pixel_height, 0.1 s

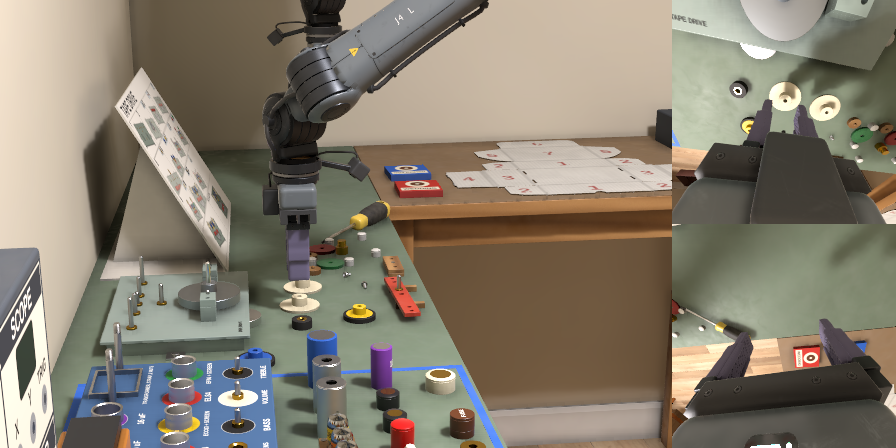R -28 346 2020, -1 100 -3, -14 3 99, 94. L -60 466 1439, 0 100 -1, -9 1 100, 34. Base. Camera 526, 0 27 96, 100 2 0

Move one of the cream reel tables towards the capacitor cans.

L299280038500500500500 B500500500
